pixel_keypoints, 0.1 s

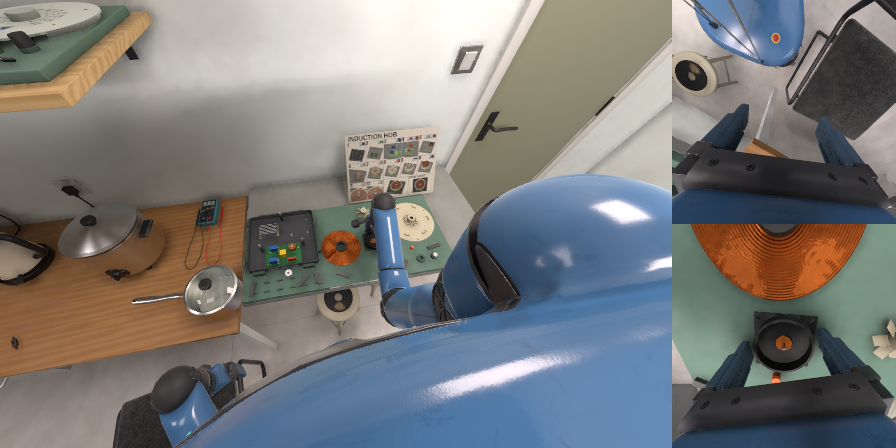R 154 63 912, 0 57 82, -35 -77 54, 91. L -307 444 616, 0 57 82, -79 51 -35, 94. Base. Camera 1620, 0 -57 -82

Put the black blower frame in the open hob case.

R541496500541532512533512488 L367741500 B500500500
